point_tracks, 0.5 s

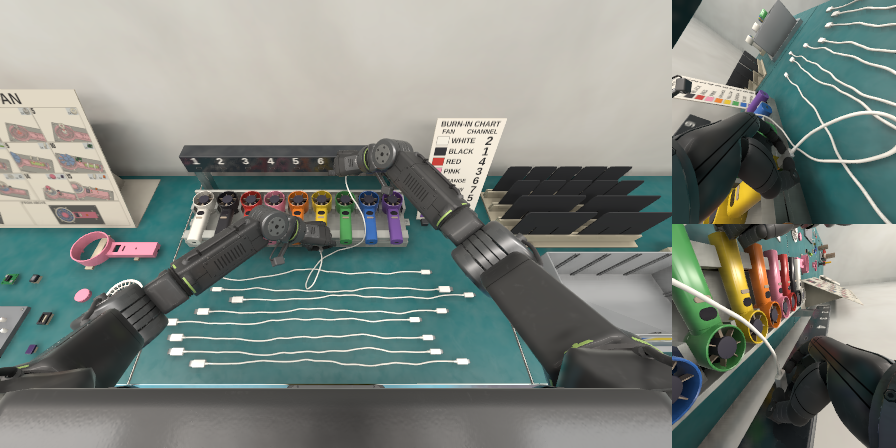R 26 -151 768, -2 -12 99, -100 9 -1, 13, tips 15 21 90, 15 57 91, 5 36 63, -8 34 56, -17 33 50. L -40 65 740, 5 39 92, -99 12 1, 2, tips 17 -28 91, 15 -48 91, 5 -38 53, -8 -36 47, -18 -35 43. Base. Head 0 56. Camera 695, 0 -56 -83
0: (346.8, 166.3, 0.649)
1: (349.8, 169.6, 0.768)
2: (338.3, 170.7, 0.768)
3: (0.015, 0.021, 0.090)
4: (0.015, 0.057, 0.091)
5: (0.005, 0.036, 0.063)
6: (-0.008, 0.034, 0.056)
7: (-0.017, 0.033, 0.050)
10: (315.2, 231.0, 0.629)
11: (316.5, 247.1, 0.740)
12: (324.4, 246.2, 0.740)
13: (0.017, -0.028, 0.091)
14: (0.015, -0.048, 0.091)
15: (0.005, -0.038, 0.053)
16: (-0.008, -0.036, 0.047)
17: (-0.018, -0.035, 0.043)
base: (0.000, 0.000, 0.000)
head: (0.000, 0.976)

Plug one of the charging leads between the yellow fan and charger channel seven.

0: (346.8, 166.2, 0.650)
1: (349.8, 169.6, 0.769)
2: (338.3, 170.7, 0.769)
5: (0.005, 0.036, 0.062)
10: (314.9, 228.8, 0.632)
11: (316.6, 244.9, 0.743)
12: (323.9, 244.5, 0.742)
13: (0.018, -0.049, 0.078)
14: (0.020, -0.029, 0.077)
16: (-0.008, -0.035, 0.047)
